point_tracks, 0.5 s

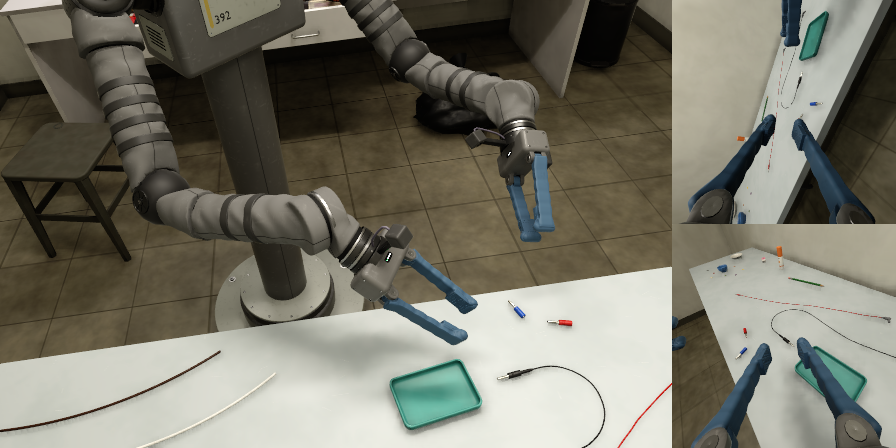R 178 137 742, 82 57 7, -41 67 -62, 41. L 329 7 839, 2 92 -40, -15 40 90, 27. Camera 740, -8 -70 -71
0: (390.5, 271.1, 0.734)
1: (463.2, 301.4, 0.761)
2: (452.2, 334.5, 0.723)
10: (523.1, 163.7, 0.887)
11: (528.4, 232.9, 0.861)
12: (543.0, 221.7, 0.818)

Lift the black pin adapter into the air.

0: (446.8, 301.8, 0.740)
1: (510.3, 339.3, 0.771)
2: (499.0, 369.9, 0.738)
10: (531.3, 208.9, 0.863)
11: (553.2, 279.2, 0.827)
12: (562.4, 268.9, 0.788)
